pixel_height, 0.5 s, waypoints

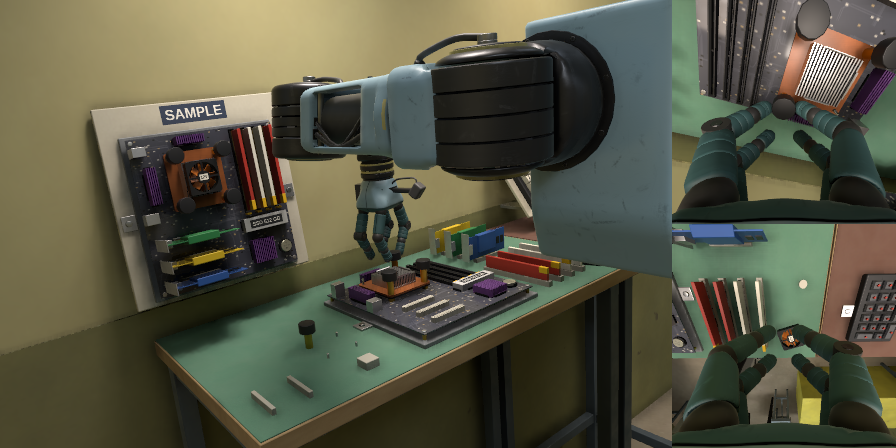R 405 224 1027, 0 100 0, 82 0 57, 16, tips 19 -16 131, 19 16 131, -19 16 131, -19 -17 131. L 59 276 965, 0 100 0, -62 0 -78, 22, tips 19 19 131, 19 -20 131, -19 -18 131, -19 19 131. Base. Camera 350, -2 22 98, 99 11 0

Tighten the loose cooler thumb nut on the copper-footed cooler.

Rt500500500i500501500m500500500r500501500 L393247074500612500480t500470484i500541474m500541473r500460474 B500500500
